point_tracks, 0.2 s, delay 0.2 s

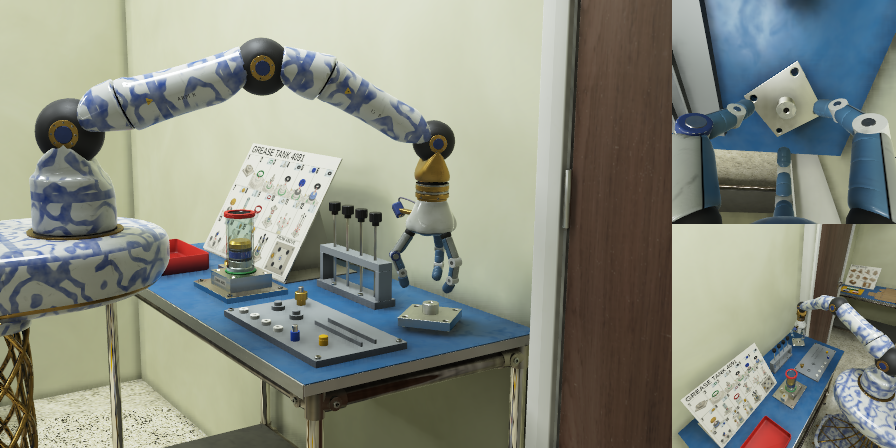R 170 101 1598, -1 98 22, 99 -2 13, 74, tips 0 -45 146, 39 23 146, -39 22 146. Base. Camera 472, 0 -98 -19
0: (430.5, 213.7, 1.572)
1: (403.1, 279.2, 1.592)
2: (453.9, 277.7, 1.603)
3: (0.000, -0.045, 0.146)
4: (0.039, 0.023, 0.146)
5: (-0.039, 0.022, 0.146)
base: (0.000, 0.000, 0.000)

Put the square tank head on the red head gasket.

0: (430.5, 221.5, 1.575)
1: (404.1, 287.1, 1.595)
2: (454.7, 284.9, 1.607)
3: (0.000, -0.045, 0.147)
4: (0.040, 0.023, 0.146)
